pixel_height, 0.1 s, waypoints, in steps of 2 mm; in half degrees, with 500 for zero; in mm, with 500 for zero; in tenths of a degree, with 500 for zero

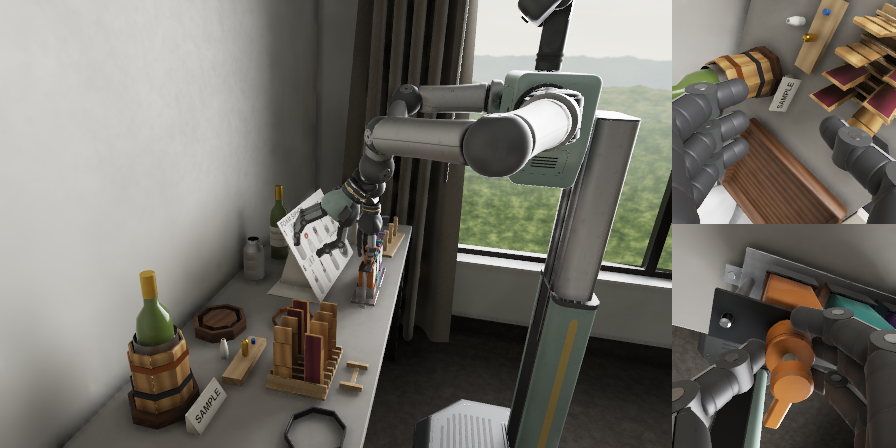R 123 594 1282, -1 100 1, -14 -1 99, 28, tips 0 -20 144, 23 13 144, 0 25 147, -23 16 145. L -47 401 916, -61 79 -3, 78 61 11, 48, tips 0 34 145, 23 -32 147, 0 -32 147, -23 -32 147. Base. Camera 1533, 1 36 93, 100 -3 0

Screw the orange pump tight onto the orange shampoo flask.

R366253469499578500485t500513495i500500500m500483495r500496499 L309242566500500500499t500500500m500500500r500501500 B500500500
